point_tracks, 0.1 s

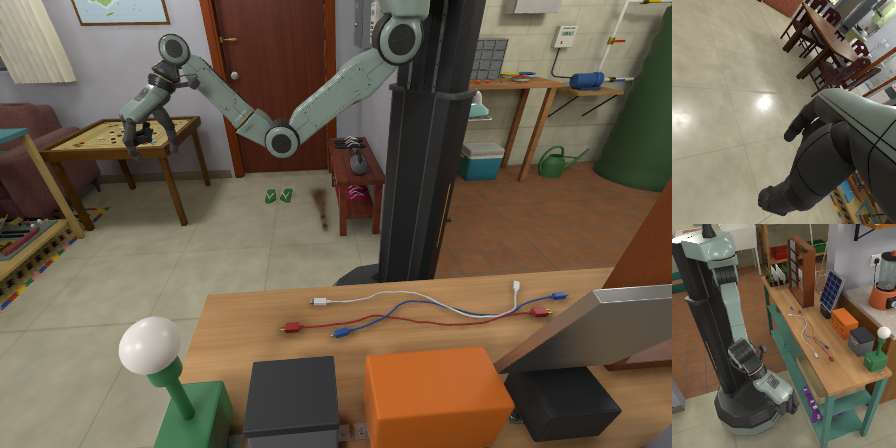R -493 -198 845, -5 82 58, -68 40 -62, 50, tips 20 7 149, 20 99 147, 8 53 90, -14 48 80. Base. Camera 557, -1 -84 -55
0: (139.8, 104.6, 0.776)
1: (166.7, 147.2, 0.867)
2: (140.1, 153.7, 0.824)
3: (0.020, 0.007, 0.149)
4: (0.020, 0.099, 0.147)
5: (0.008, 0.053, 0.090)
6: (-0.014, 0.048, 0.080)
base: (0.000, 0.000, 0.000)

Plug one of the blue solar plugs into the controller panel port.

0: (138.2, 118.8, 0.749)
1: (161.9, 161.7, 0.836)
2: (140.1, 167.5, 0.800)
3: (0.021, 0.018, 0.137)
4: (0.022, 0.090, 0.131)
5: (0.008, 0.053, 0.089)
6: (-0.013, 0.048, 0.080)
